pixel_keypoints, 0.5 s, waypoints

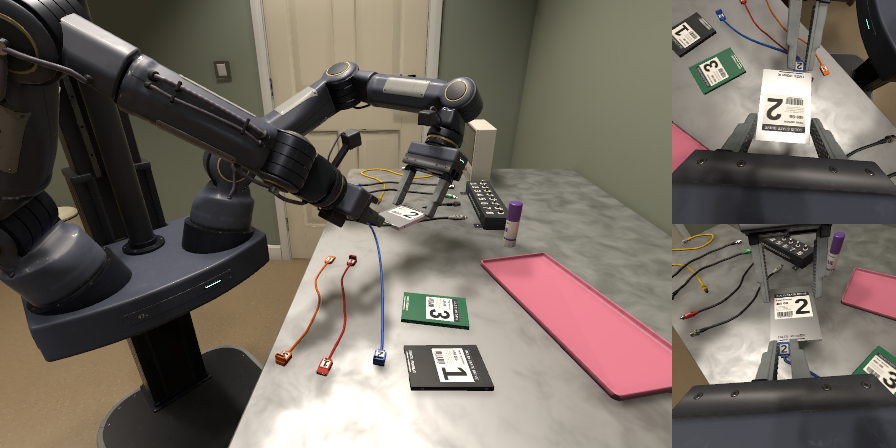R 69 -11 663, 62 34 70, 64 31 -71, 14. L 153 -37 704, -41 91 3, -63 -31 71, 69. Camera 377, -5 -91 -42

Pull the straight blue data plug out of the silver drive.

R484455478522493473530498488 L602388500561463495593479505
